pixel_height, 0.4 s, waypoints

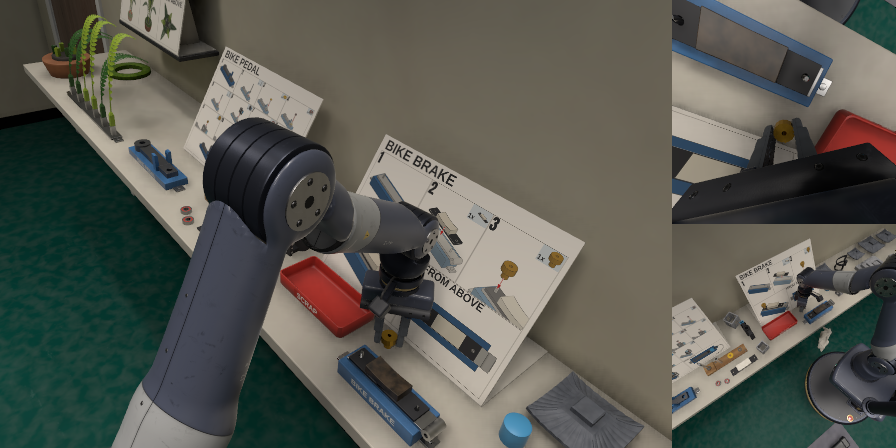R 134 665 622, -1 100 0, -98 -1 19, 27. Base. Camera 702, 4 57 82, 100 -6 0

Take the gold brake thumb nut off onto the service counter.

R387340025500500500489 B500500500
